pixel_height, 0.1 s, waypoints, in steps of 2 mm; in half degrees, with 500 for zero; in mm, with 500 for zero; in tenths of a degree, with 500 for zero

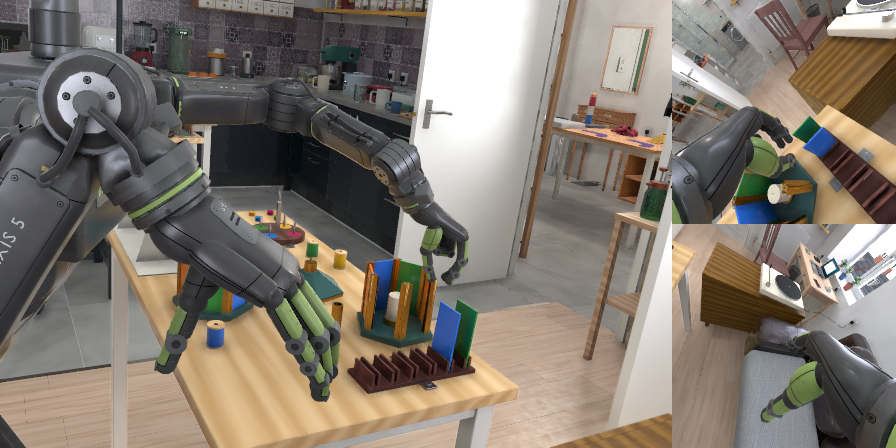R -46 253 443, 0 100 0, 100 0 4, 96, tips 15 -12 123, 21 106 124, 4 106 125, -13 107 122, -28 104 102. L 227 393 1061, 0 100 0, -98 0 -20, 14, tips 15 -32 124, 24 -62 126, 6 -61 125, -10 -40 66, -21 -39 60. Base. Camera 1356, 3 29 96, 99 -10 0

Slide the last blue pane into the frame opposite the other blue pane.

R243363551500500500500 L450285477500474501501t500500500i500500500m500500500r500500500l501500500 B500500500
